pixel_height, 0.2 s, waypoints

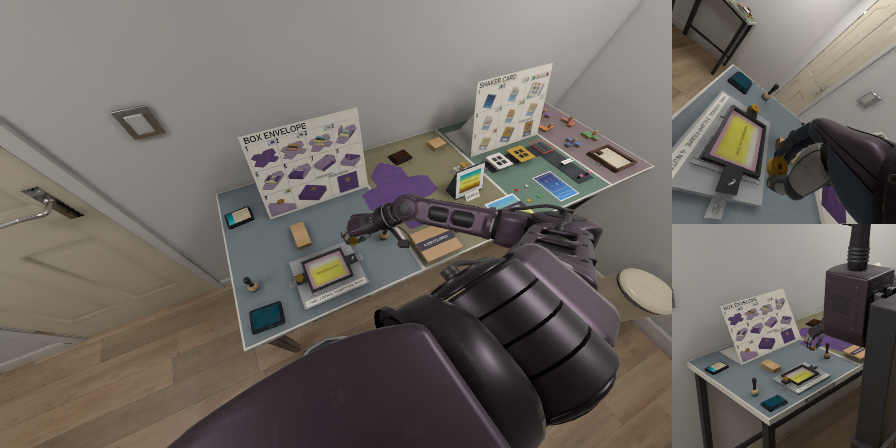R 51 594 322, -17 98 8, -98 -17 -6, 18, tips 13 22 105, 20 53 105, 6 52 105, -9 36 47, -18 35 43. Base. Head -29 57. Camera 712, 0 84 54, 100 0 0

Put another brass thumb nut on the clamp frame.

R352244097499480492485t503519494i498488496m500494498r500499501l500500500 B500500500
